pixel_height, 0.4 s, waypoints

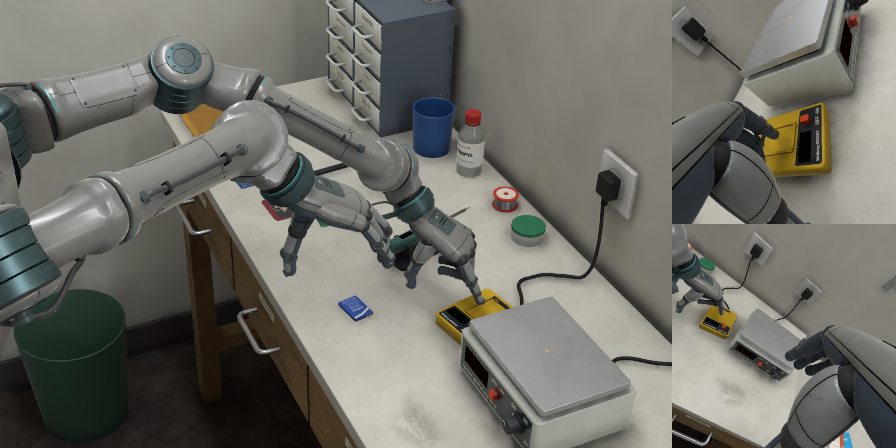R -2 828 1080, 0 100 0, 95 0 31, 93, tips 15 -10 122, 21 103 119, 4 105 123, -13 105 119, -28 101 98. L 170 1102 1352, 3 100 -2, -90 3 44, 65, tips 15 10 122, 16 -104 118, 6 -36 87, -9 -31 78, -18 -32 70. Camera 1148, 0 58 81, 100 0 0

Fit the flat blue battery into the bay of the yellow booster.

R335256319 L445296030501500500499t500499500i500500500m500500500r500500499l501500500
